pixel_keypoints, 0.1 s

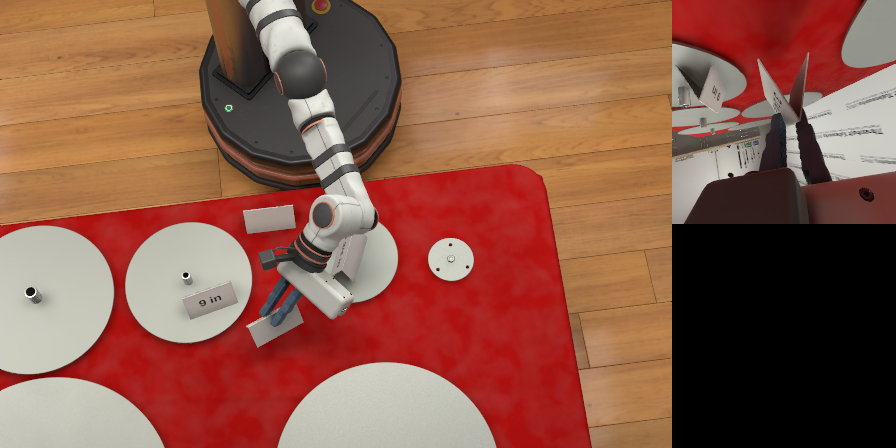R -110 146 1872, -52 76 38, 73 63 -27, 14. Camera 1916, -2 -36 -93

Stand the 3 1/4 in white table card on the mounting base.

R469545494426617494439634495
